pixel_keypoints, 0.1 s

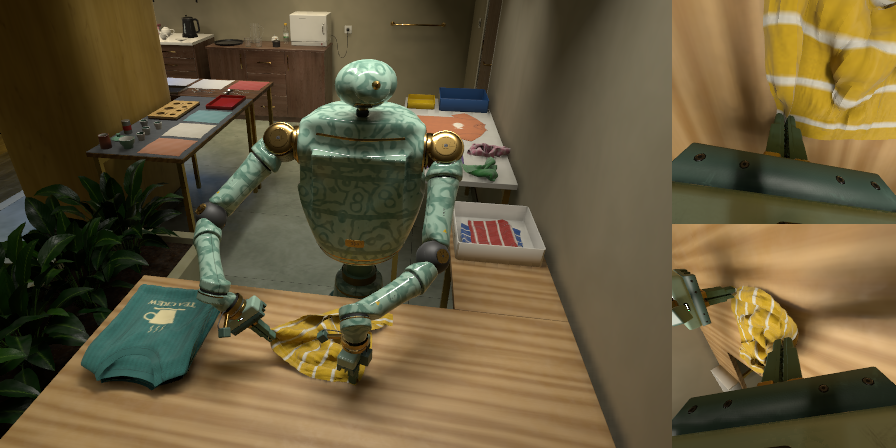R -182 309 1270, 64 66 40, -77 56 31, 2. L 47 413 1234, 0 86 51, 44 -46 77, 3. Base. Camera 1801, 0 -86 -51

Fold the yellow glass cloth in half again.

R402619497435656495432661493 L521667496522711497518723491 B500500500
